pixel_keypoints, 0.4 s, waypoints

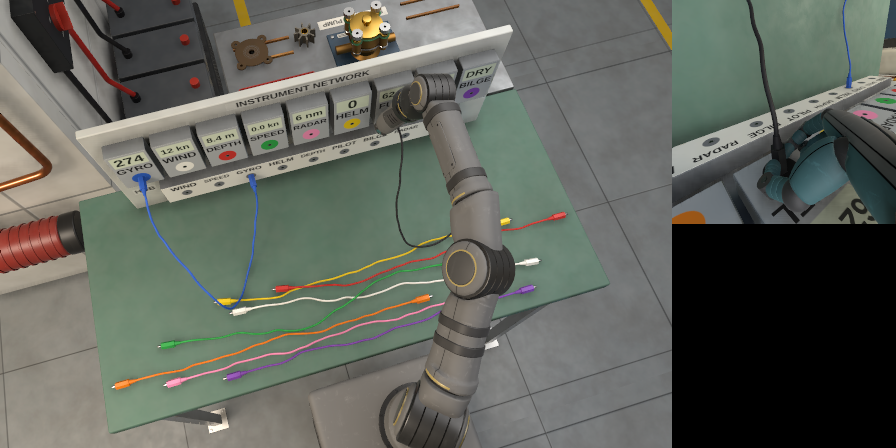R 120 -226 1160, 16 -36 92, -78 52 34, 4, tips 21 28 90, 15 51 93, 6 38 53. Base. Camera 1181, -1 -37 -93

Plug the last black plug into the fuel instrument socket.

R550352486561328485547342489t495493500i499509498m500498506
